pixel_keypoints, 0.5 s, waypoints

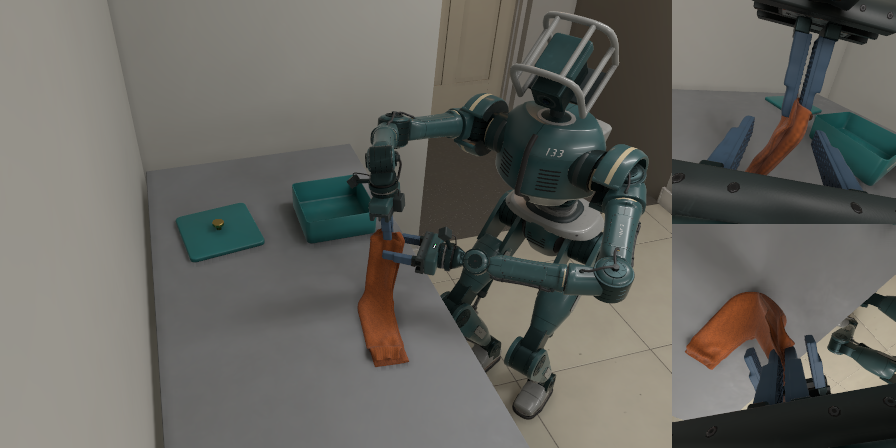R 129 23 1547, 12 82 56, 34 -57 75, 5. L 138 54 1559, -94 -17 29, 33 -56 76, 65. Base. Camera 1131, 0 -80 -60

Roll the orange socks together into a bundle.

R547451500550516502552509498 L601545500556523490552539511 B500500500
